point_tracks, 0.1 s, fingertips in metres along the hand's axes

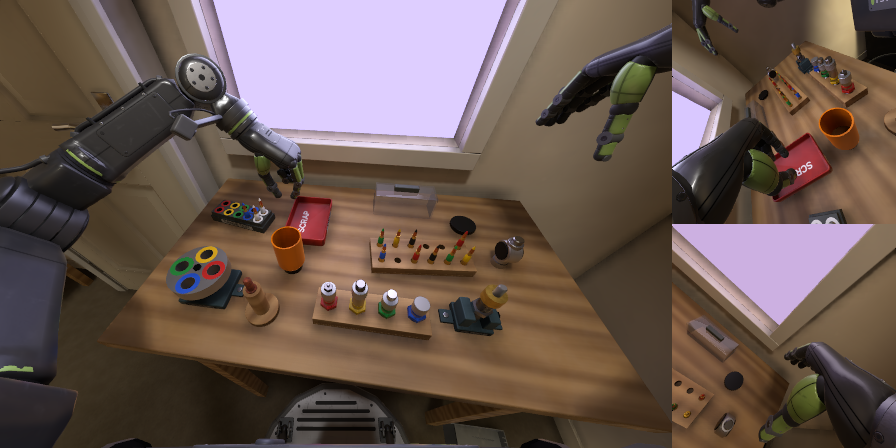R 359 -138 341, 0 70 72, 0 -72 70, 96, tips 15 -12 123, 21 106 124, 4 106 125, -13 107 122, -28 104 102. L -106 -65 472, 2 70 71, -99 -8 10, 9, tips 15 -30 125, 15 -63 125, 6 -44 74, -10 -40 66, -21 -39 59. Camera 412, 0 -70 -72
0: (650.3, 28.0, 0.255)
1: (602.8, 150.8, 0.301)
2: (546.0, 117.5, 0.382)
3 thumb: (0.015, -0.012, 0.123)
4 index: (0.021, 0.106, 0.124)
5 middle: (0.004, 0.106, 0.125)
6 ring: (-0.013, 0.107, 0.122)
7 little: (-0.028, 0.104, 0.102)
10: (272.5, 136.5, 0.386)
11: (278.1, 191.6, 0.473)
12: (291.4, 192.5, 0.471)
13 thumb: (0.015, -0.030, 0.125)
14 index: (0.015, -0.063, 0.125)
15 middle: (0.006, -0.044, 0.074)
16 ring: (-0.010, -0.040, 0.066)
17 little: (-0.021, -0.039, 0.059)

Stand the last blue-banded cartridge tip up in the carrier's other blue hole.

0: (650.3, 28.0, 0.255)
1: (602.7, 150.8, 0.301)
2: (546.0, 117.4, 0.382)
10: (296.9, 139.0, 0.366)
11: (298.2, 196.2, 0.453)
12: (312.1, 197.1, 0.450)
16 ring: (-0.010, -0.040, 0.065)
